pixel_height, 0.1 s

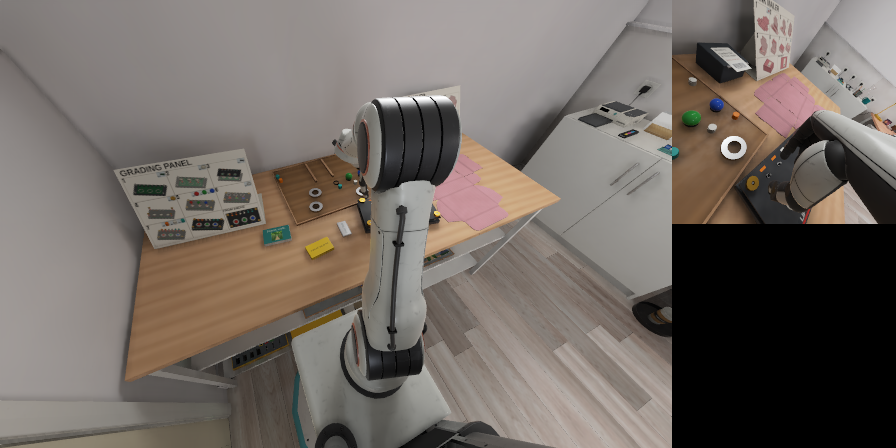R 150 625 672, 0 100 -1, 86 0 51, 25, tips 21 34 177, 22 99 178, 9 62 105, -14 57 93, -31 56 84. Base. Camera 732, 0 78 63, 100 0 0

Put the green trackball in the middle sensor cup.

R366182107501500500501t500500500i500499500m500500500r500500499l500500500 B500500500
